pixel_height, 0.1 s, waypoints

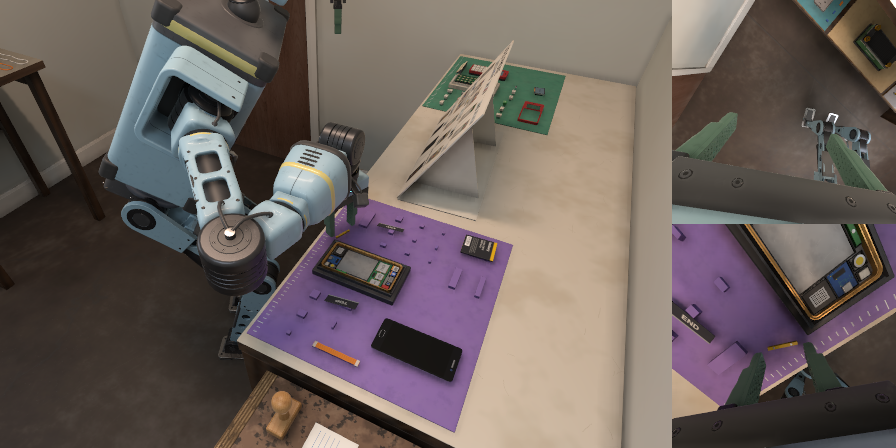R 11 664 718, 0 100 0, -78 0 -62, 47. L 6 480 1451, 0 100 0, 1 0 -100, 110. Base. Camera 689, 0 68 74, 100 0 0

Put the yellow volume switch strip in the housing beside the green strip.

R340227016500500500500 L337022208 B500500500
